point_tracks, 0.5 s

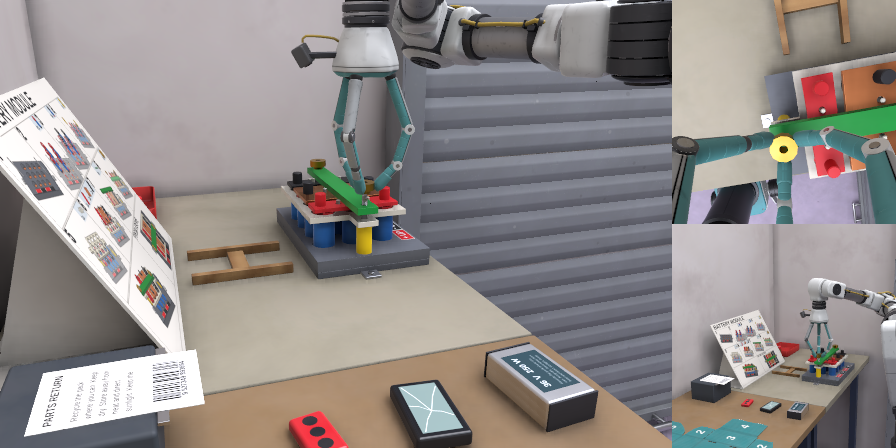R 40 -55 781, 1 95 32, 39 -30 87, 21, tips 0 -17 198, 15 8 198, -14 9 198. Base. Camera 320, -1 -95 -31
0: (364.4, 93.2, 0.743)
1: (358.7, 186.2, 0.763)
2: (369.0, 179.1, 0.799)
3: (0.000, -0.017, 0.198)
4: (0.015, 0.008, 0.198)
5: (-0.014, 0.009, 0.198)
base: (0.000, 0.000, 0.000)

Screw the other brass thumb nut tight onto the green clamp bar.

0: (364.0, 102.6, 0.747)
1: (360.0, 193.4, 0.774)
2: (366.6, 188.7, 0.797)
3: (0.000, -0.004, 0.194)
4: (-0.003, -0.005, 0.190)
5: (0.002, 0.000, 0.191)
